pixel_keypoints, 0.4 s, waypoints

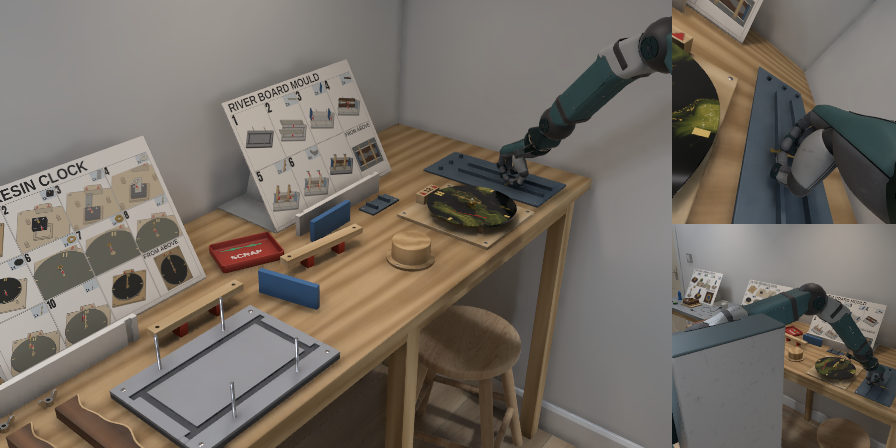R 421 -97 1893, -2 85 52, -40 -49 78, 0, tips 18 35 106, 19 55 108, 7 43 69. Base. Camera 1682, 0 -88 -48

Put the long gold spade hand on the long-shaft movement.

R680340485675413484669406487t500501499i500498499m500500500 B500500500
